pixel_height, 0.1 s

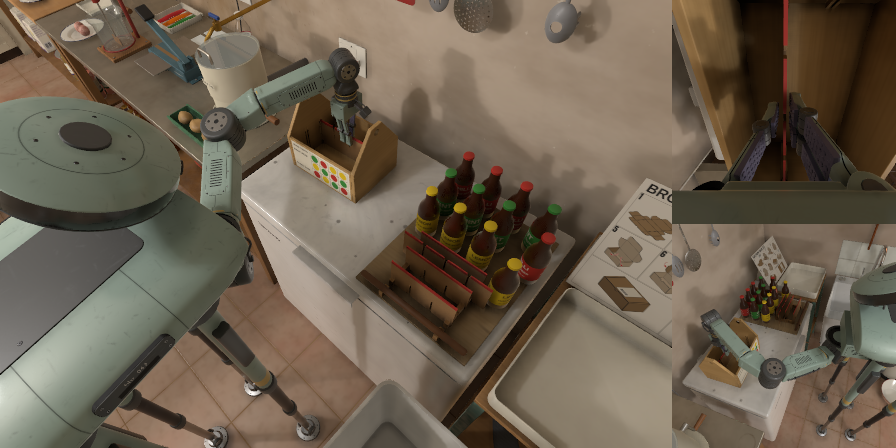R -30 843 955, 0 100 0, -68 0 -74, 13. Base. Camera 945, -7 81 59, 100 8 0

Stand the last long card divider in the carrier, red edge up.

R348128138500500500500
